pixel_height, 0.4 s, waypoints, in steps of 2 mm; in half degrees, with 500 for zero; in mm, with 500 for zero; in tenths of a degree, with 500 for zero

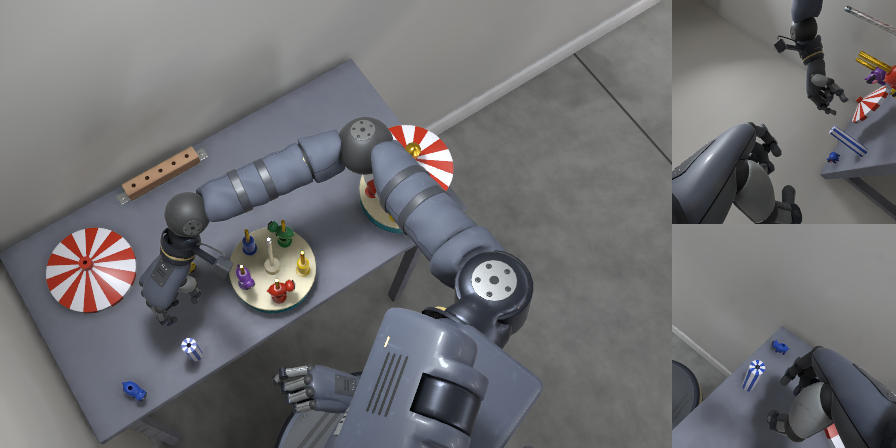R -223 1298 319, 18 98 -13, -70 4 -71, 21, tips 15 22 124, 16 72 125, 6 43 74, -10 40 66, -21 39 60. L -36 1286 171, -79 60 -15, 62 75 -24, 25, tips 16 -19 107, 17 -75 107, 6 -43 74, -10 -40 66, -21 -39 59. Base. Camera 2216, 4 94 35, 100 -4 0

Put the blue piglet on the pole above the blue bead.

R133376428497479503499t500499500i500500500m500500500r500500500l500500500 L284391465500500500501t500499500i500500500m500500499r500500500l500500500 B500500500
